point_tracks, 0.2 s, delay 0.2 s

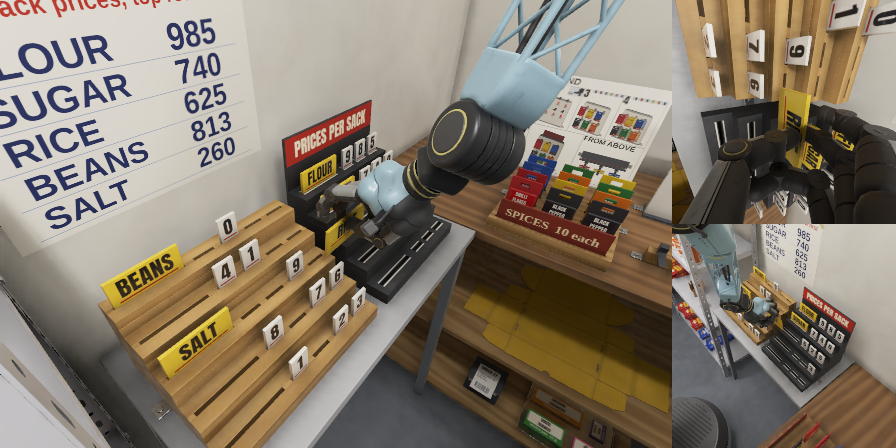R 34 6 645, -47 36 80, -63 -78 -1, 0, tips 0 8 164, 30 51 178, 0 29 179, -30 -25 119. Camera 1364, 1 -80 -61
0: (393.7, 198.8, 0.548)
1: (357.2, 230.8, 0.645)
2: (350.3, 222.2, 0.645)
3: (0.000, 0.008, 0.164)
4: (0.030, 0.051, 0.178)
5: (0.000, 0.029, 0.179)
6: (-0.030, -0.025, 0.119)

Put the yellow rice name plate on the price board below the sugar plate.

0: (405.3, 176.0, 0.612)
1: (370.7, 208.1, 0.709)
2: (364.5, 200.3, 0.709)
3: (0.000, 0.008, 0.165)
5: (0.000, 0.027, 0.179)
